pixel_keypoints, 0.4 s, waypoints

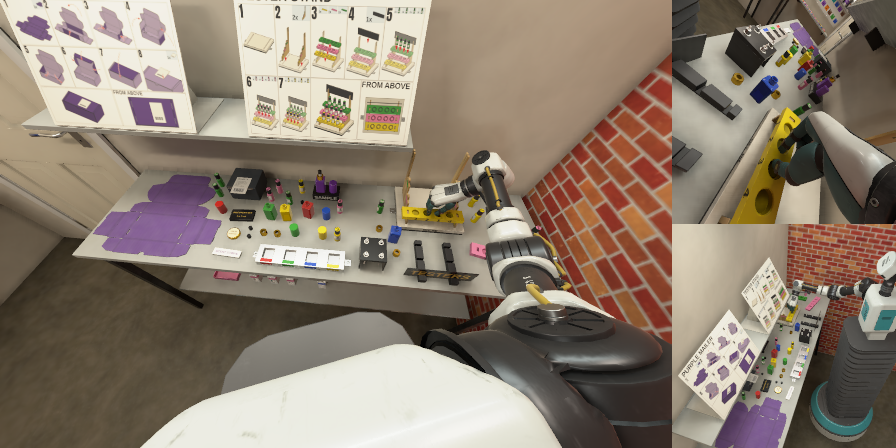R 348 -41 809, -3 47 88, -100 -9 2, 4, tips 16 32 124, 16 56 126, 6 45 63, -10 43 56, -22 42 51. Base. Head -14 55. Camera 711, 0 -57 -82

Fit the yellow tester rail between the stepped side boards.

R610452500600482500590481500t500497500i499503500m500500500r500500500l501500500 B500500500
